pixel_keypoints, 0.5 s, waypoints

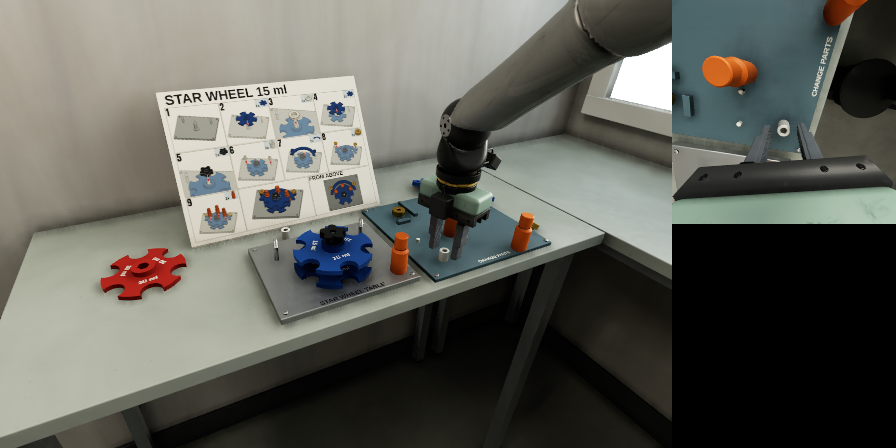R 197 41 699, 0 86 51, 65 39 -65, 36. Base. Camera 422, 0 -86 -51

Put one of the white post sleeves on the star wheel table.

R617451508594530507620549508 B500500500
